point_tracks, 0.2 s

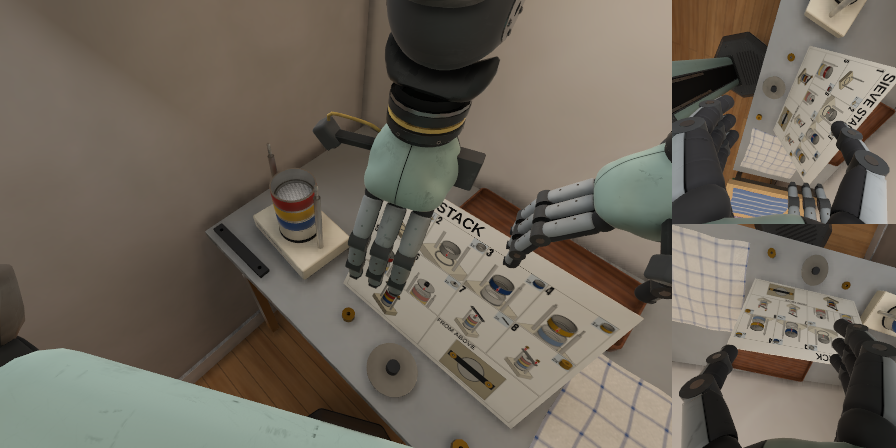R 263 43 338, 0 60 80, -88 -37 28, 112, tips 0 -65 145, 23 64 147, 0 64 147, -23 64 147. L 71 9 368, 1 61 79, 45 -71 54, 112, tips 0 66 145, 23 -64 147, 0 -64 146, -23 -63 147. Base. Camera 689, 0 -61 -80
0: (677.6, 185.9, 0.241)
1: (652.1, 290.1, 0.319)
2: (515.8, 239.6, 0.356)
3: (0.000, -0.065, 0.145)
4: (0.023, 0.064, 0.147)
5: (0.000, 0.064, 0.147)
6: (-0.023, 0.064, 0.147)
10: (415.8, 149.6, 0.273)
11: (414.3, 193.5, 0.404)
12: (374.1, 276.5, 0.333)
13: (0.000, 0.066, 0.145)
14: (0.023, -0.064, 0.147)
15: (0.000, -0.064, 0.146)
16: (-0.023, -0.063, 0.147)
base: (0.000, 0.000, 0.000)

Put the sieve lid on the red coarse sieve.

0: (677.4, 186.3, 0.241)
1: (652.6, 290.6, 0.318)
2: (515.4, 240.0, 0.356)
3: (0.000, -0.066, 0.145)
10: (415.3, 149.9, 0.272)
11: (414.0, 193.7, 0.403)
12: (373.8, 276.9, 0.332)
15: (0.000, -0.064, 0.147)
16: (-0.023, -0.064, 0.147)
base: (-0.035, -0.007, -0.112)
